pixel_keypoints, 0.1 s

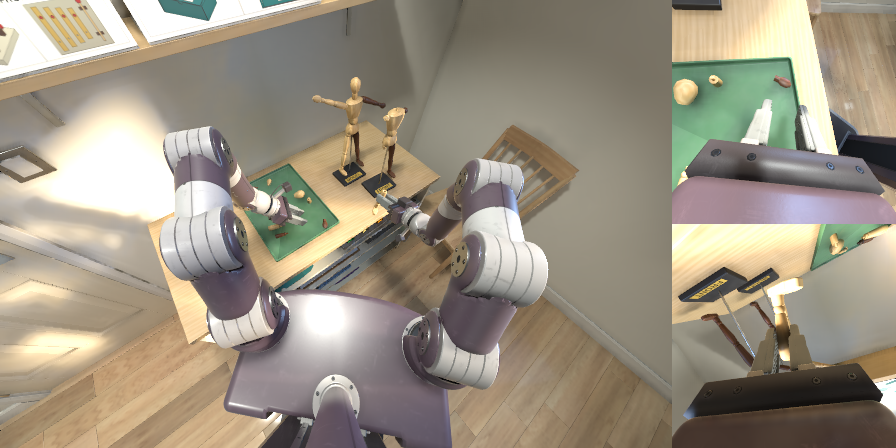R 169 -95 810, -54 -54 64, -84 28 -47, 19. L -129 -24 827, 62 24 75, 33 79 -52, 35. Base. Camera 801, 0 -52 -86

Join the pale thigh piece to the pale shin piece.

R570485500547459495543460505 L432466516457492523459472510 B500500500
